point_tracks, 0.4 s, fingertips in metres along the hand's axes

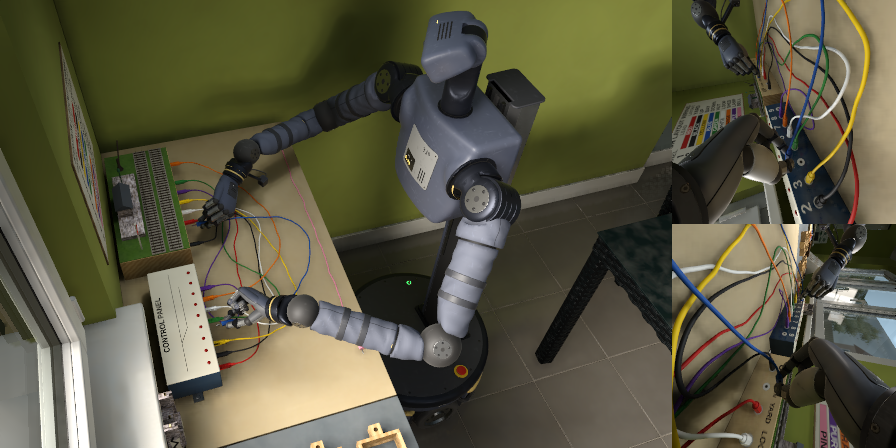R -357 -6 1753, -79 57 21, 32 68 -66, 1, tips 13 36 124, 16 58 125, 7 45 64, -10 43 57, -21 41 52. L -254 232 1556, -80 55 23, 32 72 -62, 0, tips 14 -36 124, 16 -58 126, 7 -45 64, -10 -43 57, -22 -42 52. Base. Camera 1413, 5 -65 -76
0: (236.7, 195.0, 1.728)
1: (202.2, 218.2, 1.760)
2: (203.6, 223.4, 1.747)
3 thumb: (0.013, 0.036, 0.124)
4 index: (0.016, 0.058, 0.125)
5 middle: (0.007, 0.045, 0.064)
6 ring: (-0.010, 0.043, 0.057)
7 little: (-0.021, 0.041, 0.052)
10: (268.1, 293.1, 1.529)
11: (230.1, 323.0, 1.550)
12: (228.3, 316.0, 1.563)
13 thumb: (0.014, -0.036, 0.124)
14 index: (0.016, -0.058, 0.126)
15 middle: (0.007, -0.045, 0.064)
16 ring: (-0.010, -0.043, 0.057)
17 little: (-0.022, -0.042, 0.052)
base: (0.000, 0.000, 0.000)

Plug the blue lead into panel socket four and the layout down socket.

0: (233.7, 202.3, 1.745)
1: (199.6, 225.2, 1.776)
2: (200.9, 230.3, 1.763)
3 thumb: (0.015, 0.047, 0.120)
4 index: (0.018, 0.047, 0.122)
7 little: (-0.021, 0.042, 0.051)
10: (264.3, 300.2, 1.545)
11: (226.8, 329.5, 1.567)
12: (225.0, 322.8, 1.579)
13 thumb: (0.016, -0.047, 0.120)
14 index: (0.018, -0.046, 0.122)
15 middle: (0.007, -0.045, 0.063)
17 little: (-0.021, -0.042, 0.051)
